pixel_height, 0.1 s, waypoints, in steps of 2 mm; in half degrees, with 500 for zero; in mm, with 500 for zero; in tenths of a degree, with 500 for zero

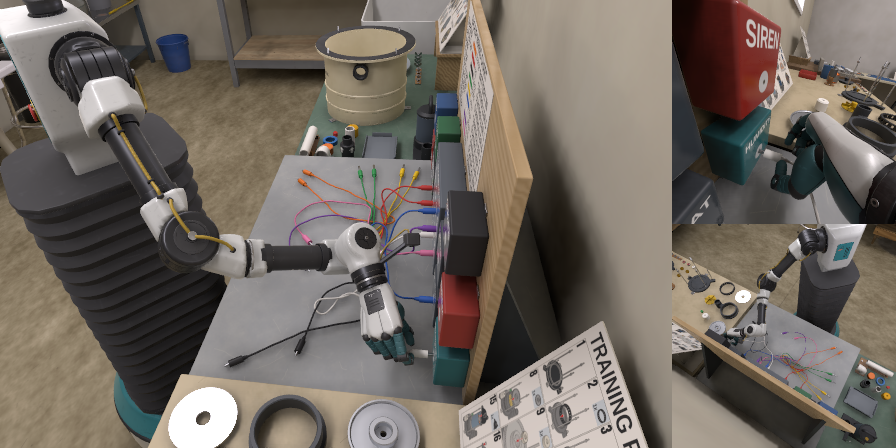R 101 732 500, 47 83 -30, -14 -26 -96, 14, tips 17 27 106, 17 68 108, 6 43 74, -10 40 66, -22 39 60. Base. Camera 1583, -3 64 77, 100 5 0

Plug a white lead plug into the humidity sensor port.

R414354422500500502501t500500501i500500500m500500499r500500500l501500500 B500500500
